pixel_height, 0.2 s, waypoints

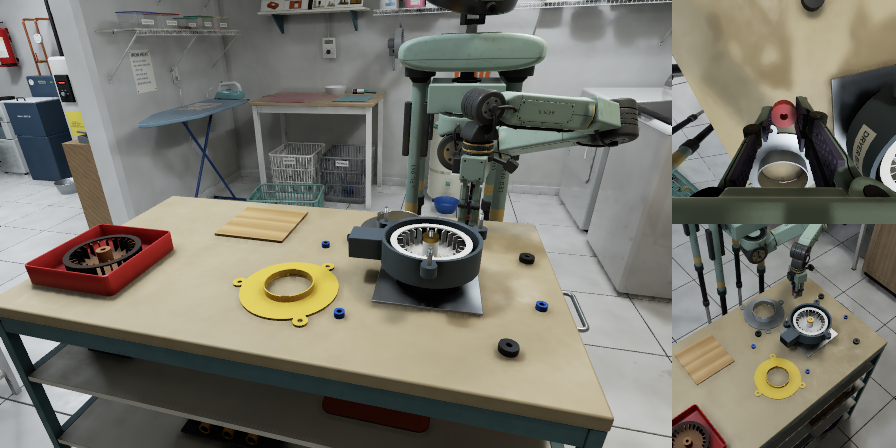R 299 381 849, 0 100 -1, -46 -1 -89, 29. Base. Camera 456, -1 42 91, 100 3 0

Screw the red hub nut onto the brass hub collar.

R466201118501486500490
